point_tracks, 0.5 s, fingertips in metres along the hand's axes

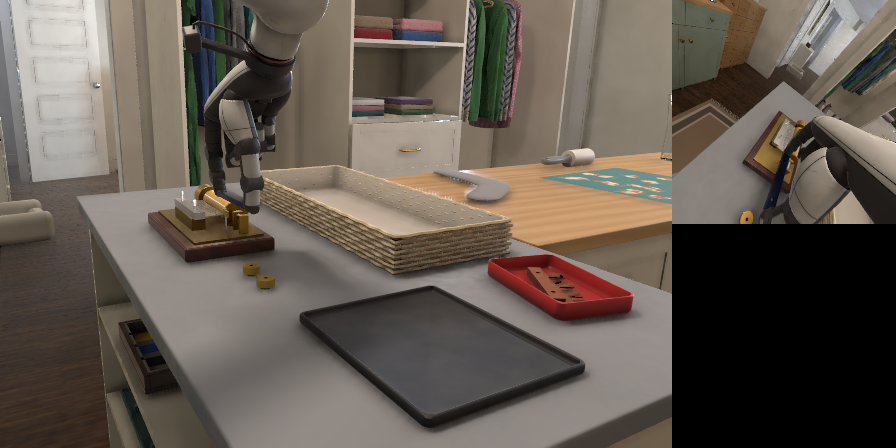R -148 -48 845, -1 97 25, -52 -22 83, 68, tips 21 5 177, 22 125 178, 9 64 89, -15 61 80, -31 59 72. Camera 287, 2 -97 -26
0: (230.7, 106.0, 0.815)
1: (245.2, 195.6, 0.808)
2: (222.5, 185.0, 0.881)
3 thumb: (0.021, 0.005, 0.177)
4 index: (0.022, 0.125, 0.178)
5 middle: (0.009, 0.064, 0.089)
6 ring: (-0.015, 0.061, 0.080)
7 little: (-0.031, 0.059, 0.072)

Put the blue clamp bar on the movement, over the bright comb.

0: (204.7, 101.8, 0.906)
1: (215.5, 181.5, 0.906)
2: (200.9, 174.2, 0.967)
3 thumb: (0.022, 0.017, 0.177)
4 index: (0.022, 0.113, 0.178)
6 ring: (-0.015, 0.061, 0.079)
